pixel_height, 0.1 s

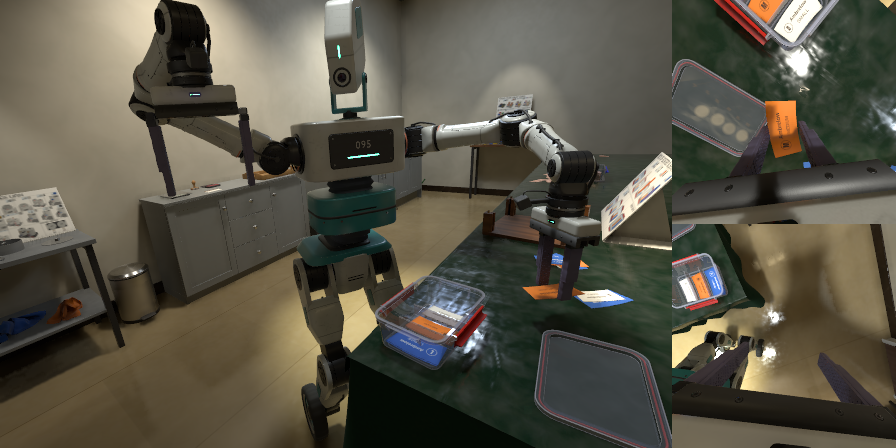R -236 87 576, 0 100 0, -93 0 -37, 128. L 446 370 609, 0 100 0, -8 0 100, 54. Base. Camera 464, -2 30 95, 100 8 0

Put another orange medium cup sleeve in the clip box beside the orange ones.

R212183378500500500500 L527289103500526500490 B500500500
